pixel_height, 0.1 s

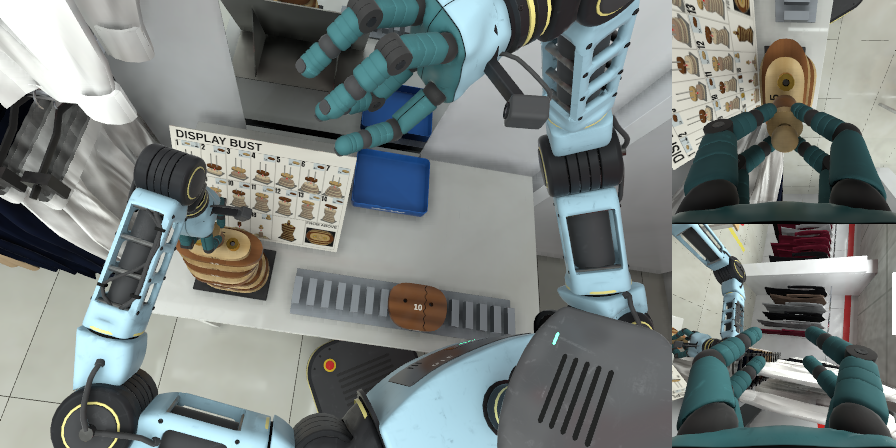R 22 240 182, -86 25 -45, -23 -97 -10, 44, tips 19 -30 131, 19 30 131, -19 30 131, -19 -30 131. L -172 676 223, -1 100 0, -13 0 -99, 13, tips 20 14 129, 19 -15 129, -19 -9 128, -19 10 129. Base. Camera 1006, 9 94 34, 100 -9 0

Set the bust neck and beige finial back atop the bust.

R334104767500500500501i500500500m500501500r500499500 L208229329500500499487t497487494i504525487m504512494r504485493 B500500500
